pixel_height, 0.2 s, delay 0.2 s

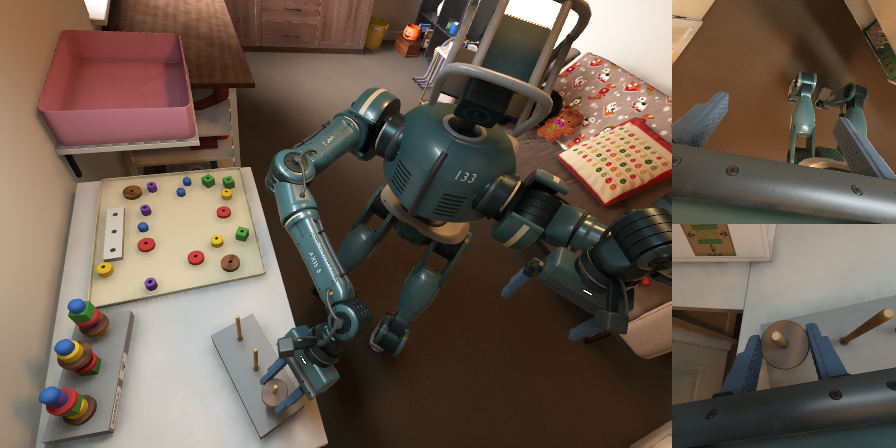R 3 666 148, -52 76 -38, -59 0 81, 46. L 438 458 245, 0 100 0, -81 0 58, 110. Base. Camera 778, 13 76 64, 98 -17 0

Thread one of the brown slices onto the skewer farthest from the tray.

R273398052500500500490 L541310320 B500500500
